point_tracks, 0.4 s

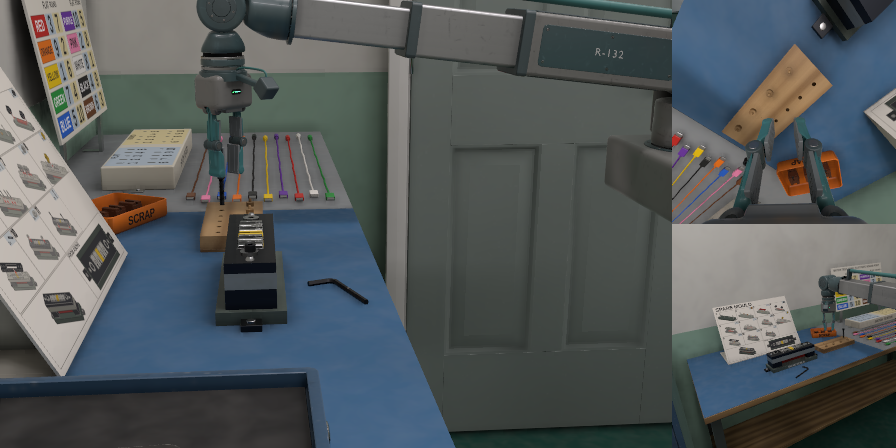R -163 -88 1338, 0 97 25, -65 19 -74, 24. Base. Camera 1217, 0 -97 -25
0: (222.5, 82.4, 1.309)
1: (236.1, 161.7, 1.354)
2: (214.4, 166.0, 1.322)
base: (0.000, 0.000, 0.000)

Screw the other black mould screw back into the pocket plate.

0: (217.5, 76.9, 1.412)
1: (228.6, 150.5, 1.461)
2: (212.0, 154.7, 1.424)
